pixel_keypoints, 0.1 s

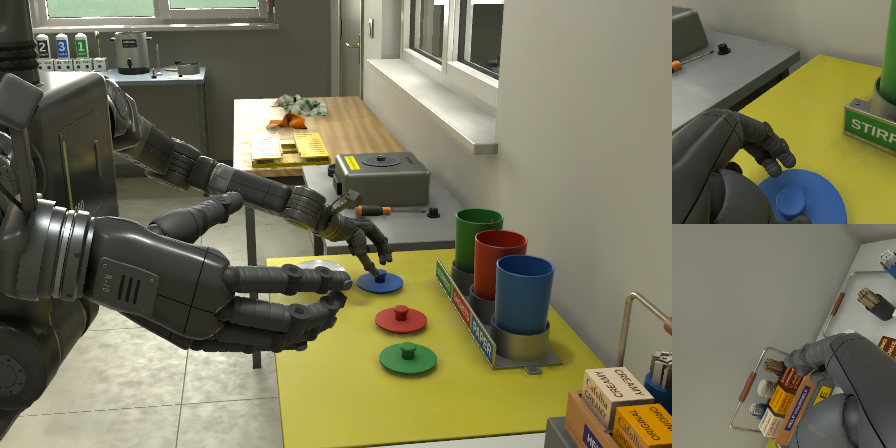R -42 15 549, 65 -18 73, 69 53 -49, 96, tips 15 -12 123, 21 106 124, 4 106 125, -13 107 122, -28 104 102. L 92 84 1557, 50 84 18, -42 43 -80, 42, tips 15 -18 124, 23 -75 126, 6 -75 125, -10 -40 66, -21 -39 60. Base. Camera 662, 0 -94 -34

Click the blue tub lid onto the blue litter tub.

R307586500 L514496503536579502548557505t499500500i500500500m500500500r500500500l500500499 B500500500
